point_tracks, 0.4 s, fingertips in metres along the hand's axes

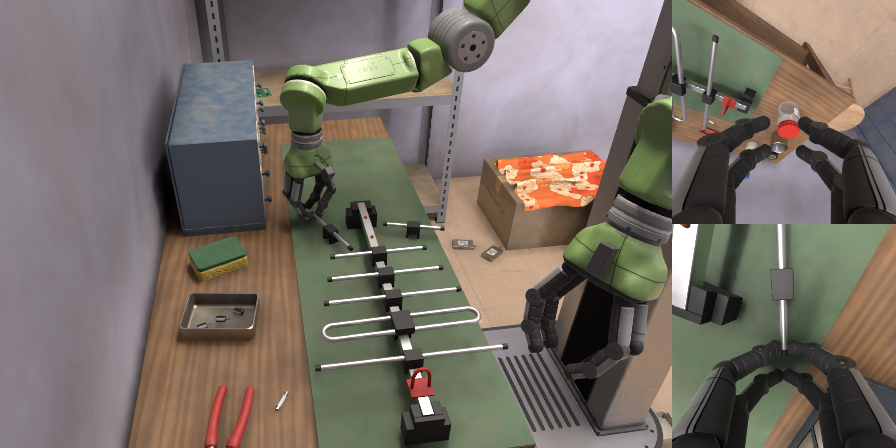R -54 -32 1149, 0 81 59, -84 32 -44, 6, tips 19 -10 147, 18 12 147, -18 6 146, -18 -8 146. L 249 140 614, -34 88 33, 59 47 -65, 30, tips 19 23 147, 18 -23 146, -18 -22 146, -18 22 146. Base. Camera 683, -1 -81 -58
0: (306.5, 155.6, 1.079)
1: (313.9, 205.4, 1.155)
2: (303.1, 209.2, 1.144)
3 thumb: (0.019, -0.010, 0.147)
4 index: (0.018, 0.012, 0.147)
5 middle: (-0.018, 0.006, 0.146)
6 ring: (-0.018, -0.008, 0.146)
10: (618.0, 256.4, 0.574)
11: (583.0, 365.8, 0.598)
12: (543.6, 337.4, 0.630)
13 thumb: (0.019, 0.023, 0.147)
14 index: (0.018, -0.023, 0.146)
15 middle: (-0.018, -0.022, 0.146)
16 ring: (-0.018, 0.022, 0.146)
base: (0.000, 0.000, 0.000)

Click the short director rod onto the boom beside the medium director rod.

0: (307.7, 150.9, 1.067)
1: (316.2, 200.4, 1.146)
2: (302.3, 205.3, 1.132)
3 thumb: (0.019, -0.015, 0.147)
4 index: (0.018, 0.017, 0.147)
5 middle: (-0.018, 0.013, 0.146)
6 ring: (-0.018, -0.014, 0.146)
10: (618.0, 256.2, 0.574)
11: (583.0, 365.8, 0.598)
12: (543.5, 337.2, 0.630)
15 middle: (-0.018, -0.023, 0.146)
16 ring: (-0.018, 0.023, 0.146)
